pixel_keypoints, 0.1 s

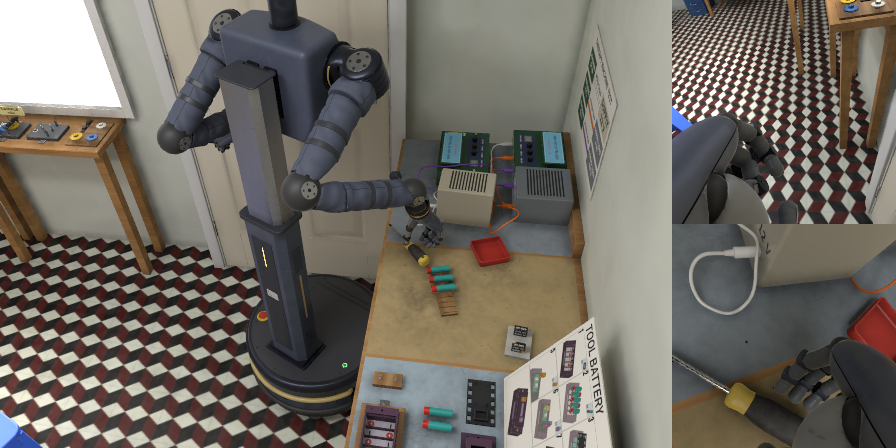R 226 45 1756, -27 75 60, 85 -11 51, 44, tips 15 18 124, 21 76 125, 4 77 125, -12 77 122, -28 79 109. L -374 -275 2127, -1 38 92, 98 -18 9, 11, tips 17 -28 106, 18 -66 108, 7 -43 74, -10 -40 66, -21 -39 60. Base. Camera 1311, -7 -73 -68

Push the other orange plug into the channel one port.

R592483505569534505590528506t500500500i500500500m500500500r500500500l500500500 L385352500396378500384381500t500500500i500500500m500500500r500500500l500500500 B500500500
